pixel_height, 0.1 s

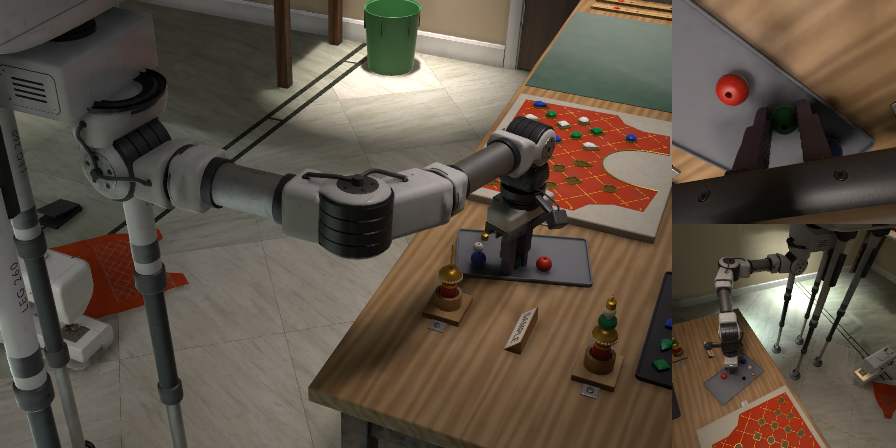R 287 890 1194, 1 100 0, -75 0 -67, 24. Camera 907, 0 56 83, 100 0 0

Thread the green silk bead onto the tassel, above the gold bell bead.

R513259020500500500494
